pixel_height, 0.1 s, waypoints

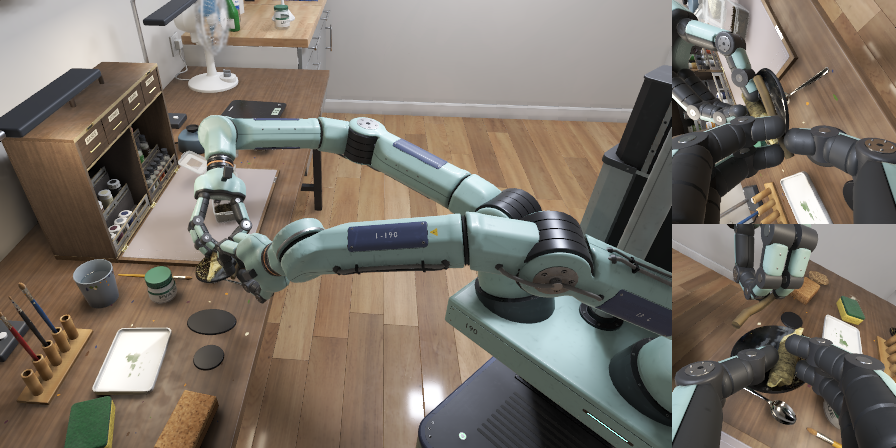R -249 670 804, 8 52 -85, -93 -27 -26, 11, tips 0 -17 176, 15 10 176, -15 22 179. L -198 668 724, -54 65 54, 52 76 -39, 0, tips 0 12 159, 15 -8 159, -15 -11 160. Camera 775, 0 60 80, 100 0 0

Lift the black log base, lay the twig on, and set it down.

R222252103499484499489t500506498i500501500m500486495 L238269108499500499500t500497498i500501500m500504498
